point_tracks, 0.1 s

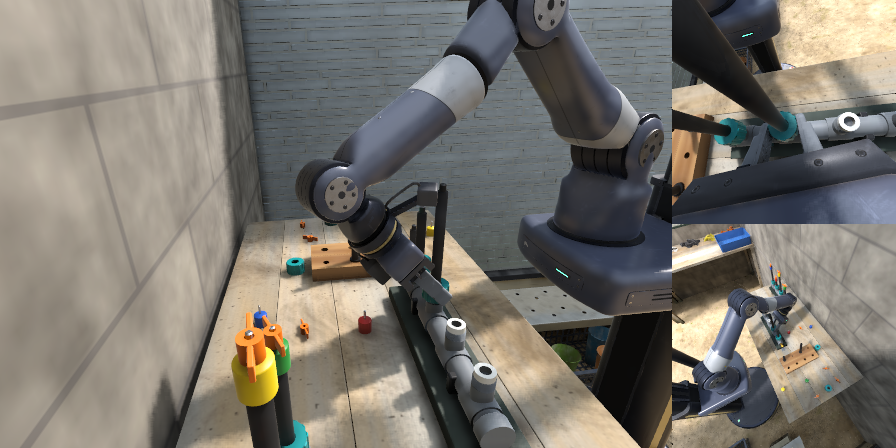R 142 92 546, 67 60 44, 26 37 -89, 36. Base. Camera 401, -4 -92 -39
0: (381.8, 238.7, 0.494)
1: (423.5, 276.8, 0.571)
2: (442.4, 296.8, 0.521)
base: (0.000, 0.000, 0.000)

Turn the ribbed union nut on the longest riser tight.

0: (377.7, 231.1, 0.518)
1: (429.4, 277.8, 0.569)
2: (435.2, 295.1, 0.527)
